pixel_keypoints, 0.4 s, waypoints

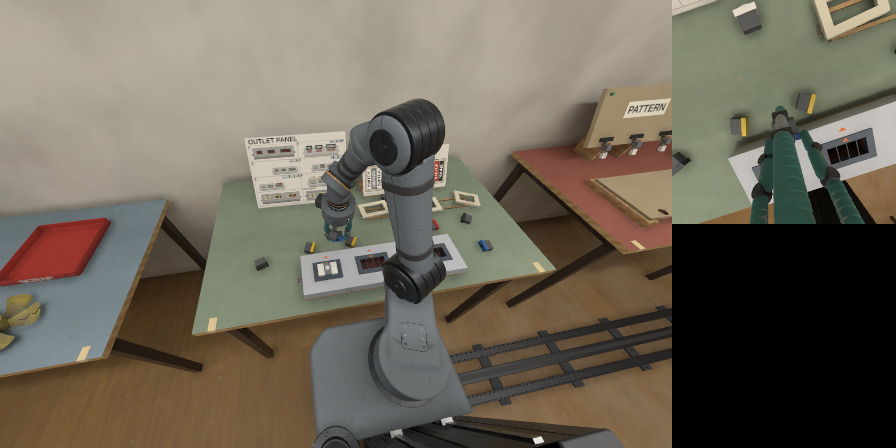R 4 32 813, -2 48 88, 83 -48 28, 53. Base. Camera 761, 0 -63 -78

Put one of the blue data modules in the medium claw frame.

R504499458498525479515525444 B500499500
